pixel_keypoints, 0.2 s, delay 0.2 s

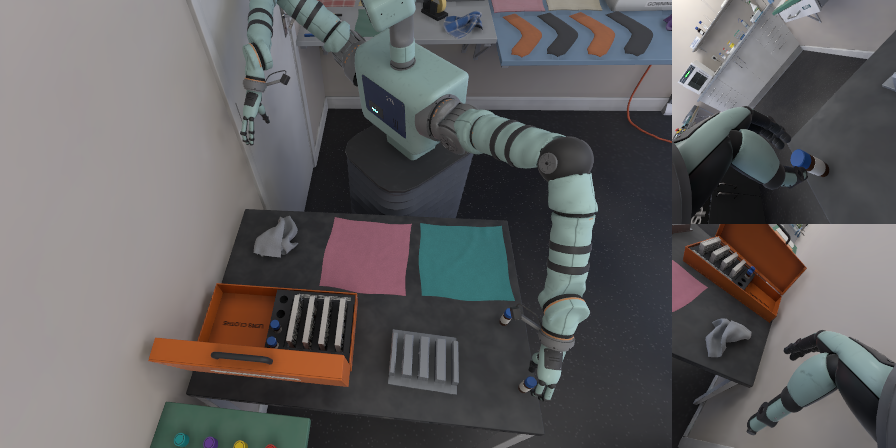R -228 -274 1138, 8 59 81, -42 75 -51, 81, tips 13 -10 103, 18 89 104, 3 90 105. L 440 347 857, 6 62 78, 15 -78 61, 36, tips 13 -15 104, 17 -63 105, 4 -64 105. Base. Camera 1010, -8 -59 -80

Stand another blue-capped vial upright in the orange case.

R412309500431345500413377500t500500500i500500500 L714706510693714508697753509t500500500i500500500m500500500 B500500500
